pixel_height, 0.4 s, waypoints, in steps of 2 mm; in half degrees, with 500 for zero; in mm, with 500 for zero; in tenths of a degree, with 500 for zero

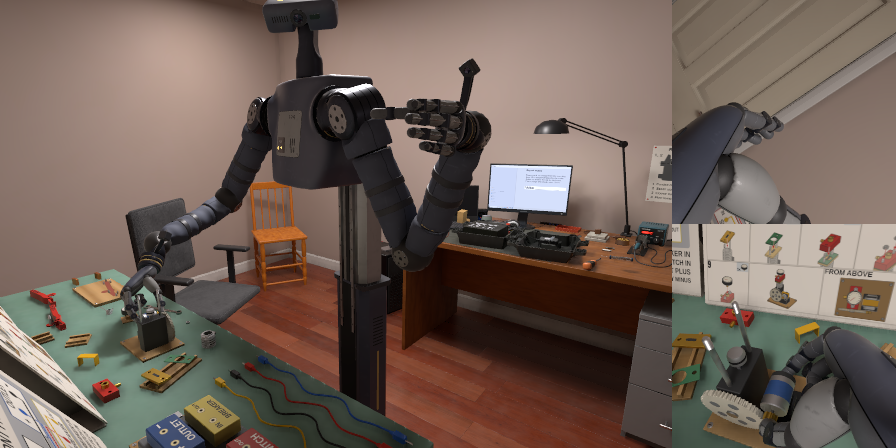R -488 464 980, 47 77 -43, -67 0 -74, 28, tips 15 16 124, 15 75 125, 6 45 63, -10 42 56, -22 42 51. L 82 -14 593, -95 -8 -30, -30 1 95, 96, tips 15 12 123, 21 -106 124, 4 -106 125, -13 -107 122, -28 -104 102. Base. Camera 1383, 0 23 97, 100 2 0

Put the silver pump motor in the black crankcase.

R148315459500500500485t501512498i502488498m500500500r500500500l500500500 B500500500
